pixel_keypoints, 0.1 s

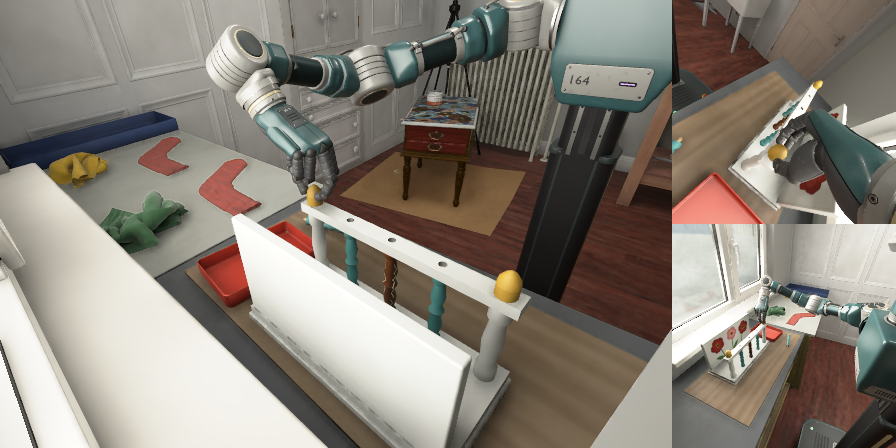R -38 -58 585, 6 85 53, 83 25 -50, 20, tips 14 30 124, 24 66 125, 6 65 125, -10 42 57, -22 41 51. Base. Camera 484, -5 -83 -55

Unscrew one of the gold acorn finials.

R468337501465442504487450500t500499500i500501500m500501500r500500501l501500500 B500500500
